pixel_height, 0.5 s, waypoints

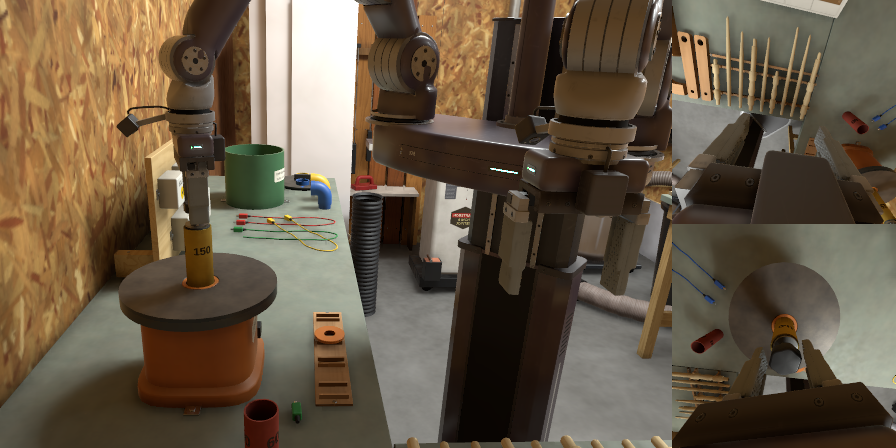R -209 248 767, 1 100 0, -37 0 93, 50. L 229 207 461, 0 100 -1, -100 0 -5, 94. Base. Camera 541, 1 32 95, 100 -3 0

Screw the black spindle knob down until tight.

R195209292500571500481 L561277334 B500500500
